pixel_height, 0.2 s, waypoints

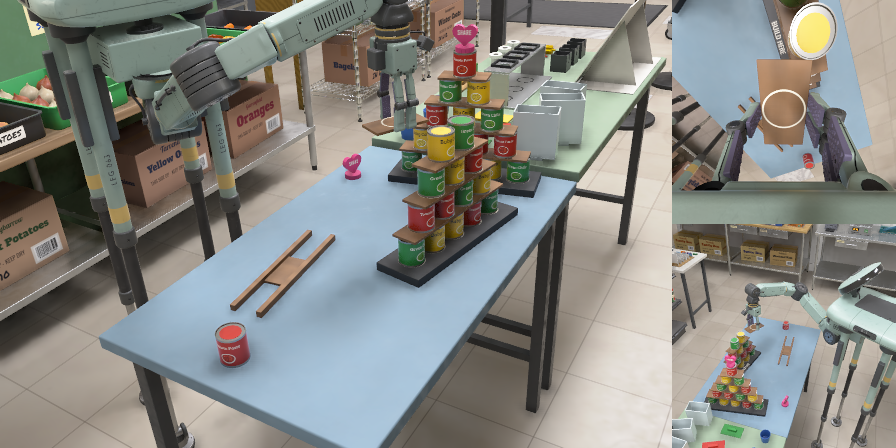R 78 459 1243, -1 100 0, 47 1 -88, 57. Base. Camera 769, -4 48 87, 100 8 0

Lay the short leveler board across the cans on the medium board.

R434101320499468500491 B499500500
